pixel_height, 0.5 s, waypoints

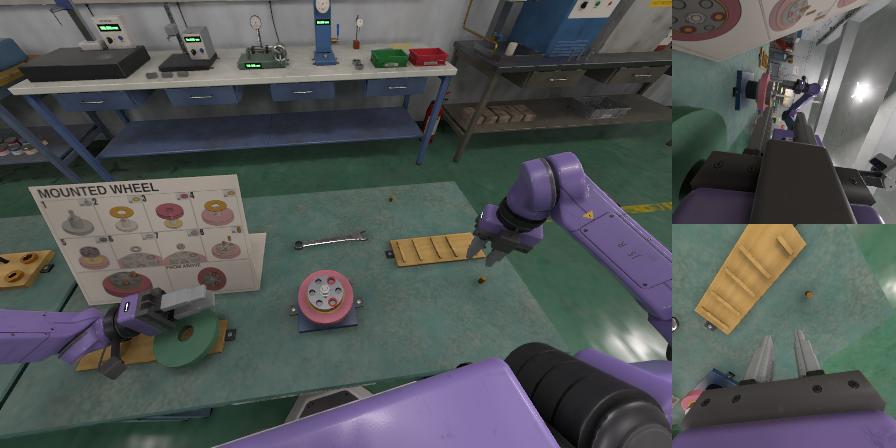R 322 442 276, -2 100 0, 89 1 -46, 30. L -269 458 186, 94 0 34, 0 -100 0, 32. Base. Head -14 50. Camera 585, 0 77 64, 100 0 0

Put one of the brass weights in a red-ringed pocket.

R488268056500502498500 L203296127 B500500500
